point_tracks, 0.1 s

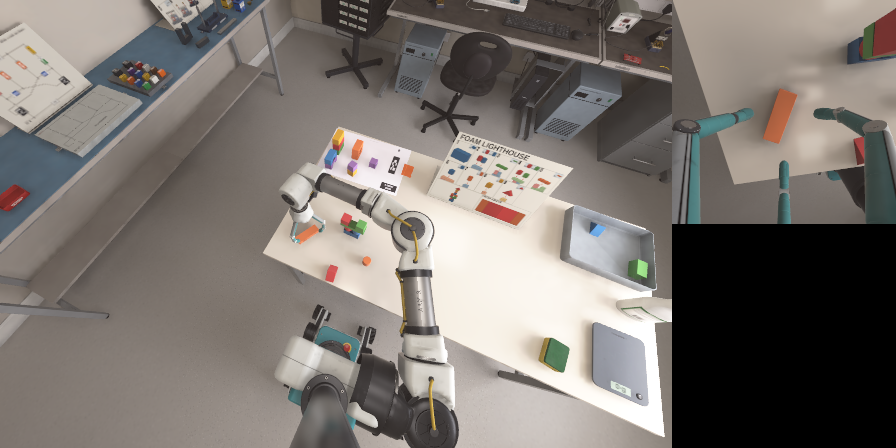R -121 23 988, 1 42 91, 44 81 -38, 97, tips 0 -55 200, 47 27 200, -47 27 199. Camera 987, 0 -41 -91
0: (301.7, 215.6, 0.879)
1: (300.1, 217.2, 1.010)
2: (311.4, 240.7, 0.966)
3: (0.000, -0.055, 0.200)
4: (0.047, 0.027, 0.200)
5: (-0.047, 0.027, 0.199)

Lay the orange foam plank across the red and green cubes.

0: (301.9, 217.5, 0.894)
1: (298.4, 219.7, 1.024)
2: (313.4, 241.0, 0.983)
3: (0.000, -0.056, 0.200)
4: (0.048, 0.027, 0.200)
5: (-0.048, 0.028, 0.199)
